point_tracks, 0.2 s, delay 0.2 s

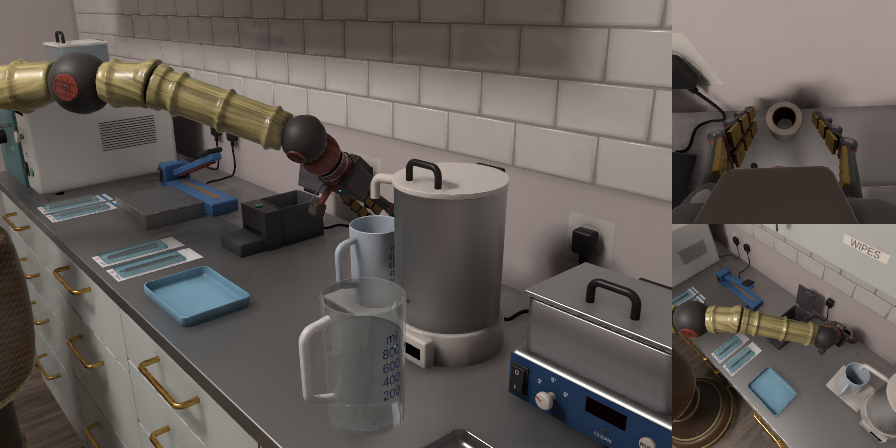R 107 -10 1325, 59 50 64, 61 25 -76, 91. Camera 519, -4 -94 -34
0: (354.0, 186.0, 1.248)
1: (370.1, 211.5, 1.367)
2: (406.8, 224.8, 1.283)

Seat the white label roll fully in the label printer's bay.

0: (358.5, 199.6, 1.265)
1: (376.4, 224.7, 1.377)
2: (408.3, 236.5, 1.304)
